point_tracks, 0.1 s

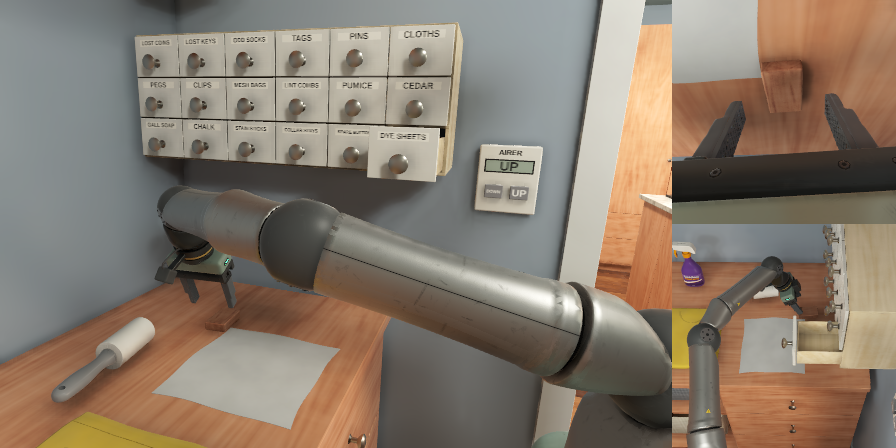R -250 150 880, 7 80 60, -97 -8 22, 72. Camera 433, 3 -97 -23
0: (196.1, 252.4, 0.808)
1: (232.6, 299.9, 0.870)
2: (191.1, 294.6, 0.890)

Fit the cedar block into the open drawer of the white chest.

0: (196.4, 252.9, 0.808)
1: (232.7, 300.3, 0.871)
2: (191.3, 295.1, 0.890)
